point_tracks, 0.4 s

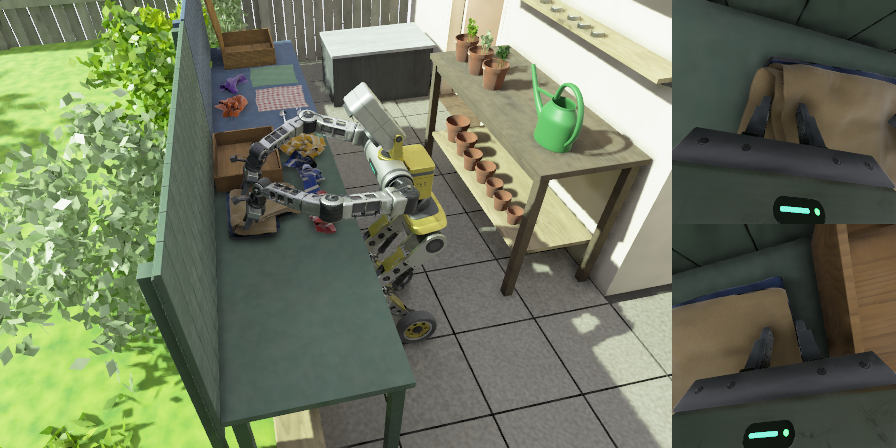R -403 -148 2093, -41 72 56, -20 -67 72, 33. L -359 -2 1918, -41 64 65, -12 -74 66, 36. Base. Camera 2112, -3 -75 -66
0: (251.0, 167.3, 2.026)
1: (242.9, 192.8, 2.074)
2: (242.2, 185.3, 2.112)
10: (254.3, 202.3, 1.840)
11: (245.2, 217.3, 1.936)
12: (245.2, 227.6, 1.900)
base: (0.000, 0.000, 0.000)

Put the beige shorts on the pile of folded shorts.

0: (250.9, 168.2, 2.022)
1: (242.8, 192.7, 2.075)
2: (242.2, 187.0, 2.103)
10: (254.3, 201.2, 1.845)
11: (245.3, 217.6, 1.936)
12: (245.2, 225.0, 1.910)
